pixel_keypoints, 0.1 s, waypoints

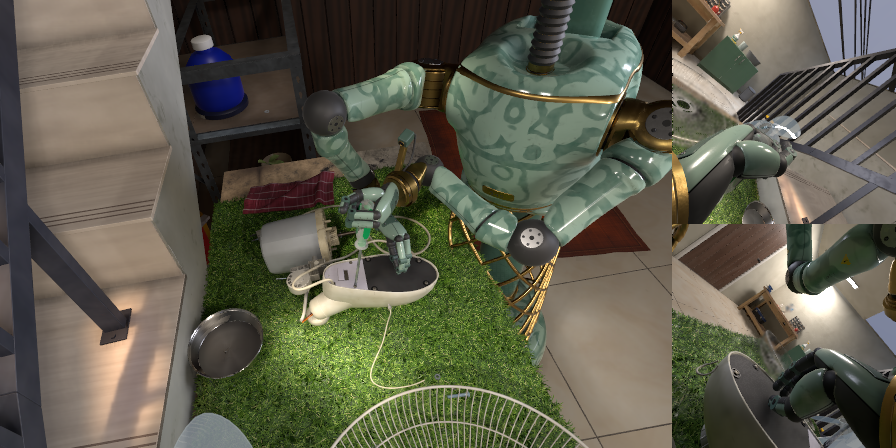R 126 84 806, 15 96 25, 36 18 -92, 6, tips 13 31 103, 18 50 105, 4 50 105. L -3 -24 646, -100 3 -5, -6 -77 64, 0, tips 30 -58 87, 17 -34 56, 4 -35 56. Camera 740, -10 -70 -71

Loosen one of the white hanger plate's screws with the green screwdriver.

R555478504556559517567570492t499477503i500499500m500499500 L572497466505457527499469529t498496498i501498496m500497498
